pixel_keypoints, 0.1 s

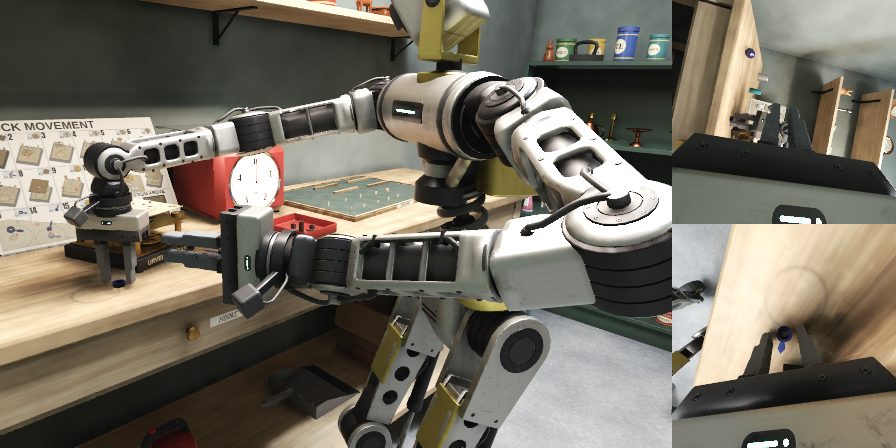R -397 94 903, -3 96 27, -100 -4 2, 34. L -198 28 609, -97 -9 22, 3 -96 -27, 12. Base. Camera 370, 3 -96 -27

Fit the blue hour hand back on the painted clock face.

R277485502298581502268579502 L430548500339514500340551500 B500500500
